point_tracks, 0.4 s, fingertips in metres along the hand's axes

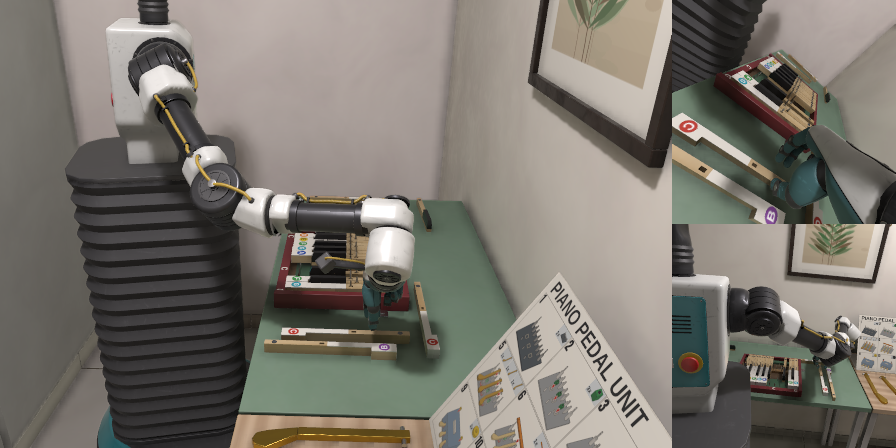R 69 174 1087, -1 89 46, 3 -46 89, 22, tips 15 28 124, 24 65 126, 6 66 126, -10 40 66, -21 39 60. Base. Camera 665, 2 -91 -42
0: (374.6, 261.3, 1.032)
1: (372.1, 323.2, 1.068)
2: (371.4, 309.6, 1.106)
3 thumb: (0.015, 0.028, 0.124)
4 index: (0.024, 0.065, 0.126)
5 middle: (0.006, 0.066, 0.126)
6 ring: (-0.010, 0.040, 0.066)
7 little: (-0.021, 0.039, 0.060)
base: (0.000, 0.000, 0.000)

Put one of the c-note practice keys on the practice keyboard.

0: (374.3, 262.7, 1.034)
1: (371.8, 324.7, 1.069)
2: (371.1, 311.2, 1.107)
6 ring: (-0.010, 0.041, 0.066)
7 little: (-0.022, 0.040, 0.059)
